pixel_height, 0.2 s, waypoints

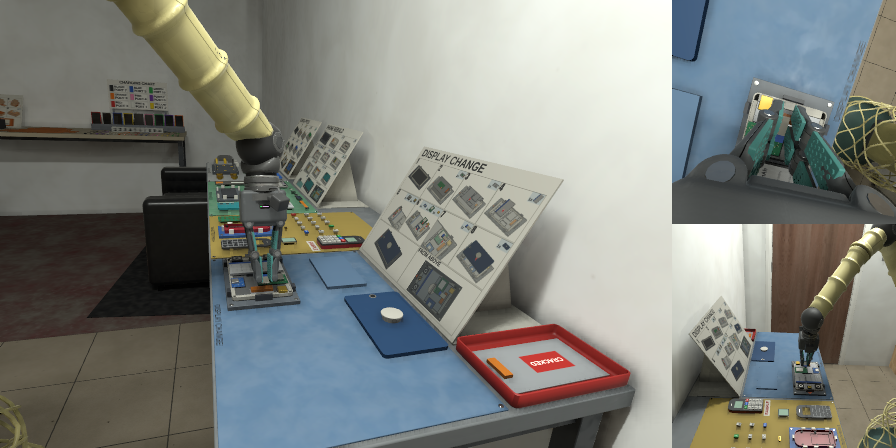R -115 305 690, 8 97 -24, -95 1 -30, 13. Base. Camera 354, 2 29 96, 100 -5 0

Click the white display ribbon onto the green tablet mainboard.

R264272045500500500495 B500500500
